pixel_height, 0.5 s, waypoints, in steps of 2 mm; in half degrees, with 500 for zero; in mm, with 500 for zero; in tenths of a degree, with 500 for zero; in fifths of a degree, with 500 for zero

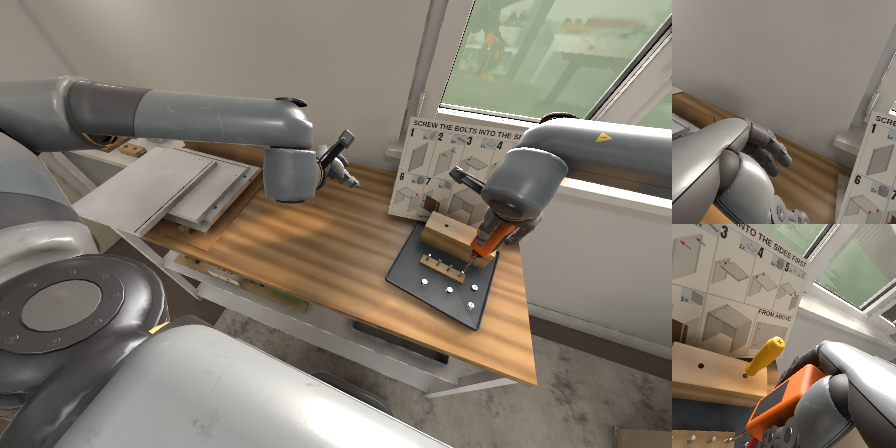R 330 408 298, 2 100 -3, 87 0 50, 36, tips 17 21 123, 26 73 125, 6 74 124, -14 66 121. L 25 347 424, 64 71 30, 42 0 -91, 49, tips 17 -14 124, 27 -79 125, 6 -80 125, -16 -81 121. Base. Head 23 51. Camera 1374, 0 78 63, 100 0 0

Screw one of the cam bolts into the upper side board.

R491232485500500500485t506534489i498477493m500489497r500500500 L346173514500500500501t500500500i500500500m500500500r500500500
